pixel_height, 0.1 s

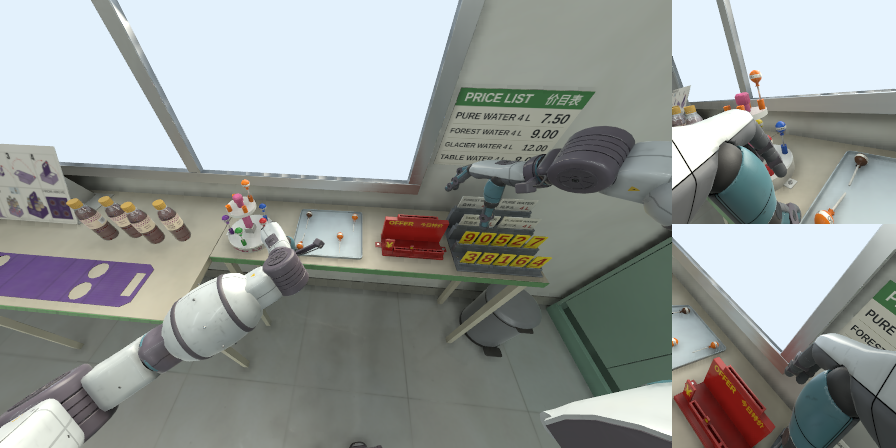R 360 414 456, -3 99 10, -30 -10 95, 119, tips 21 -14 152, 30 130 154, 6 130 154. L -169 593 468, 4 85 52, 69 35 -63, 22, tips 21 -29 153, 22 -87 155, 9 -54 92. Base. Camera 678, 0 74 68, 100 0 0

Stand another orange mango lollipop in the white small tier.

R467202265t500500500i500500500m500500500 L287244072507490476500t500500500i500500500m500500500 B500500500
